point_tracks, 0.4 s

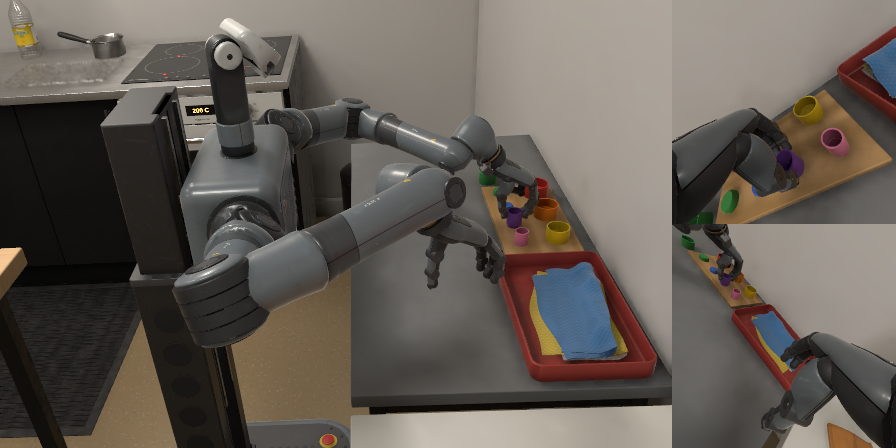R 207 83 1105, 6 86 51, 95 -21 25, 79, tips 16 -1 124, 28 95 125, 6 95 124, -17 95 121. L 415 -29 1513, 6 85 51, -99 11 -5, 29, tips 16 -20 124, 25 -65 124, 6 -66 125, -14 -43 57. Base. Camera 829, -7 -86 -51
0: (461.1, 210.8, 1.044)
1: (431.0, 279.4, 1.093)
2: (484.3, 265.9, 1.118)
3: (0.016, -0.001, 0.124)
4: (0.028, 0.095, 0.125)
5: (0.006, 0.095, 0.124)
6: (-0.017, 0.095, 0.121)
10: (519.5, 163.6, 1.452)
11: (504.9, 211.7, 1.512)
12: (525.6, 209.5, 1.515)
13: (0.016, -0.020, 0.124)
14: (0.025, -0.065, 0.124)
15: (0.006, -0.066, 0.125)
16: (-0.014, -0.043, 0.057)
base: (0.000, 0.000, 0.000)

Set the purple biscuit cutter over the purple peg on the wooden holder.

3: (0.016, 0.000, 0.124)
10: (519.3, 166.5, 1.455)
11: (508.0, 214.0, 1.516)
12: (522.3, 212.5, 1.518)
13: (0.017, -0.029, 0.123)
14: (0.024, -0.059, 0.123)
15: (0.006, -0.063, 0.124)
16: (-0.013, -0.043, 0.057)
